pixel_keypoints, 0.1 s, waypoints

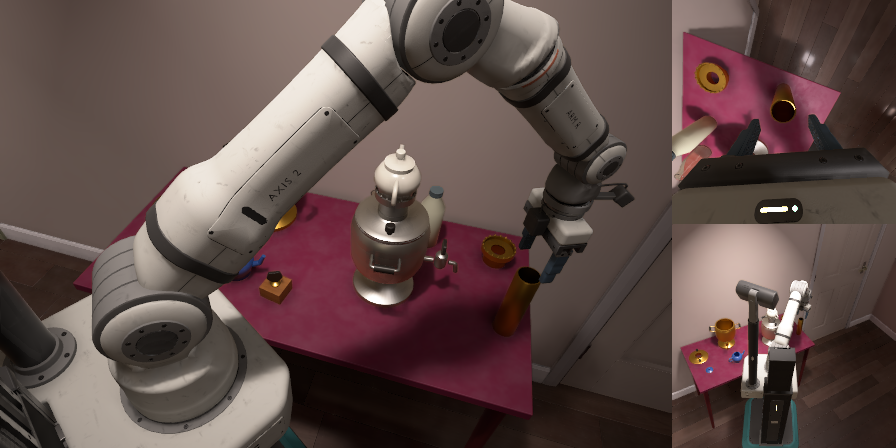R 354 62 765, -2 73 69, 14 68 -72, 69. Base. Camera 785, 1 -73 -69

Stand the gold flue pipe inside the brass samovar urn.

R718489520 B499500500
